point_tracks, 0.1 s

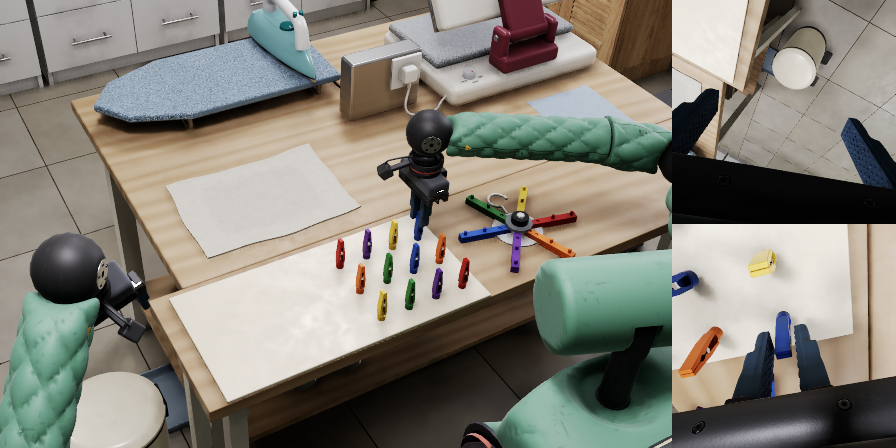R 171 -15 1792, -2 76 65, -48 -58 66, 20. L -323 144 1235, -2 43 90, -78 56 -29, 110. Base. Camera 1214, 3 -76 -65
0: (423.9, 168.8, 1.714)
1: (424.0, 221.3, 1.779)
2: (413.3, 210.1, 1.805)
10: (85.6, 294.6, 1.127)
11: (65.8, 352.9, 1.216)
12: (144.3, 298.1, 1.253)
base: (0.000, 0.000, 0.000)

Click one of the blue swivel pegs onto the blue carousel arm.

0: (423.8, 170.4, 1.715)
1: (423.7, 222.8, 1.780)
2: (413.1, 211.5, 1.807)
10: (85.4, 294.8, 1.126)
11: (65.6, 353.2, 1.216)
12: (144.2, 298.3, 1.253)
